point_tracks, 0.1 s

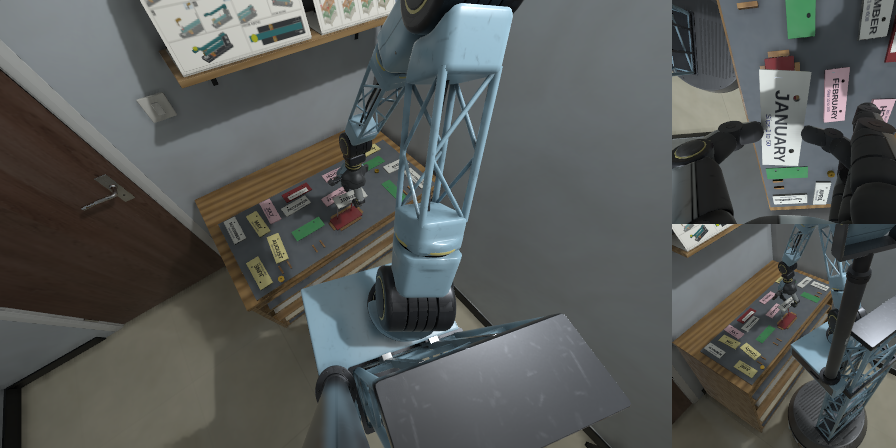R 61 -119 951, 0 50 86, -45 -77 45, 46, tips 0 -38 160, 30 103 174, 0 32 160, -30 103 174. Base. Camera 1736, 0 -50 -86
0: (351.2, 175.5, 0.847)
1: (353.3, 200.5, 0.936)
2: (345.8, 189.4, 0.966)
3: (0.000, -0.038, 0.160)
4: (0.030, 0.103, 0.174)
5: (0.000, 0.032, 0.160)
6: (-0.030, 0.103, 0.174)
base: (0.000, 0.000, 0.000)

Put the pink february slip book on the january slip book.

0: (348.6, 177.9, 0.844)
1: (350.8, 201.1, 0.937)
2: (343.6, 193.1, 0.959)
3: (0.000, -0.033, 0.158)
4: (0.030, 0.109, 0.169)
5: (0.000, 0.025, 0.158)
6: (-0.030, 0.109, 0.169)
